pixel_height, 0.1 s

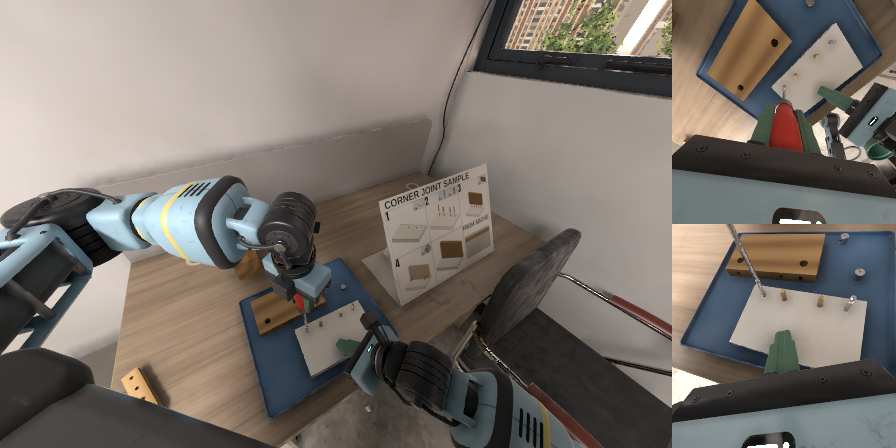R 16 543 205, -58 67 45, 60 -2 80, 0. L -69 413 240, -2 100 2, 86 2 -51, 27. Base. Camera 580, 0 65 76, 100 0 0

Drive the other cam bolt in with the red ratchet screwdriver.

R342346030498500498500 L301302159500442499473
